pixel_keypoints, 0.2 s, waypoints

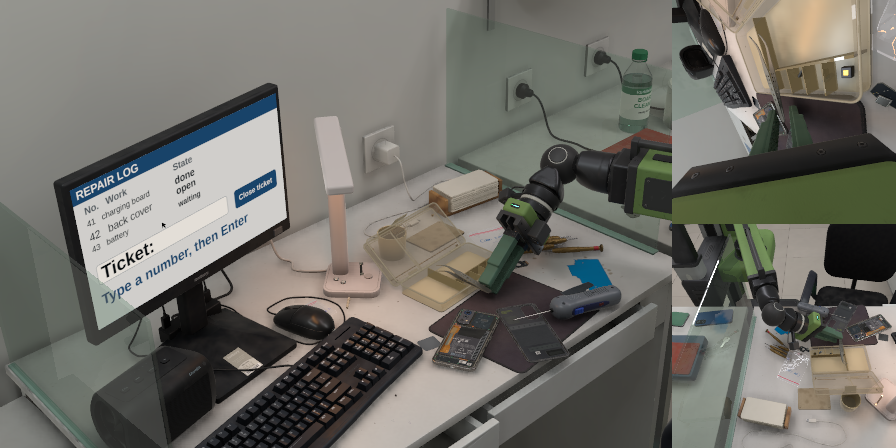R 272 103 1780, -53 82 -21, 49 49 72, 18. Camera 1010, -5 -87 -49

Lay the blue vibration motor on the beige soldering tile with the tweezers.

R685503498647580498655595498
